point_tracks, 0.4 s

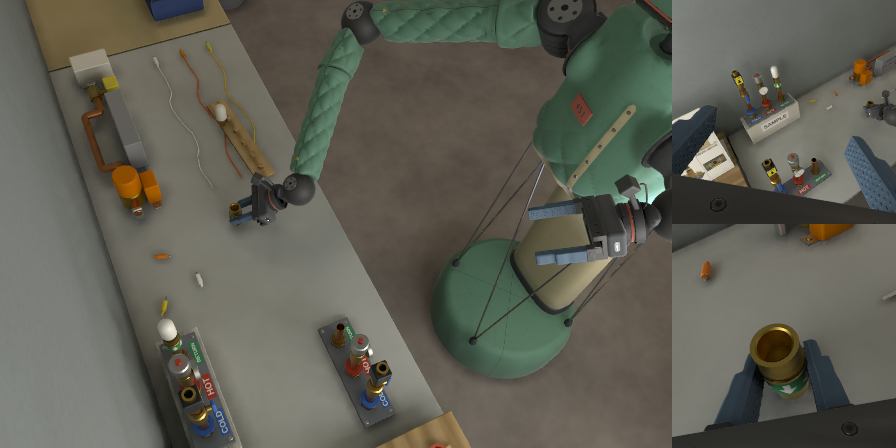R -279 -27 1733, -87 31 38, -9 -86 50, 34. L 331 17 1022, -95 15 29, 15 -58 80, 110. Base. Camera 1523, 6 -51 -86
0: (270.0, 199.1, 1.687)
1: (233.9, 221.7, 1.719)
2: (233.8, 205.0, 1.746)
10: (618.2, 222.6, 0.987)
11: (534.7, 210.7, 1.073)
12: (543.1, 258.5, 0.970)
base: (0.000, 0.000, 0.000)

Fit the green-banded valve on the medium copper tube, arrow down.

0: (271.6, 196.7, 1.667)
1: (235.4, 218.9, 1.701)
2: (234.8, 205.1, 1.723)
10: (618.2, 222.6, 0.987)
11: (534.7, 210.7, 1.074)
12: (543.2, 258.4, 0.970)
